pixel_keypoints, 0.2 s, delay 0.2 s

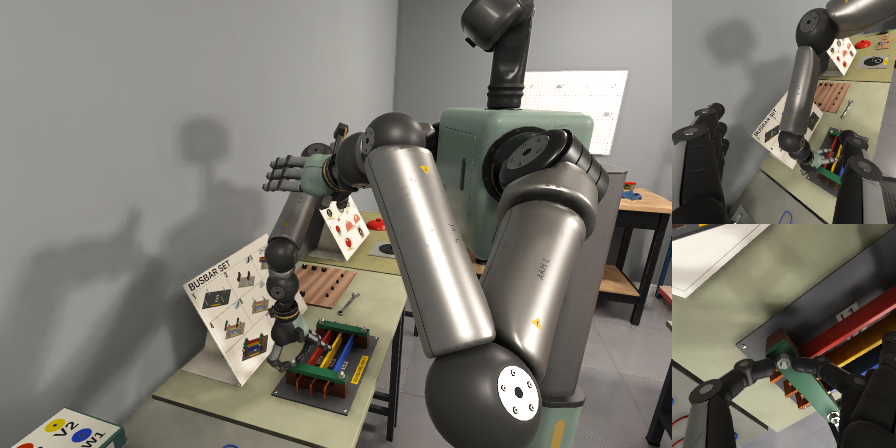R -109 359 994, 7 93 36, 76 -28 58, 16, tips 0 -18 129, 23 103 129, 0 15 131, -23 99 132. L -54 -66 747, -39 9 91, 88 34 34, 126, tips 0 76 145, 23 -74 147, 0 -74 147, -23 -74 147. Base. Camera 1548, 1 -95 -31

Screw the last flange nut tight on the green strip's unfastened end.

R453648501453711501461702500t500504500i500500500m500496500r500504496 L495429502 B500500500
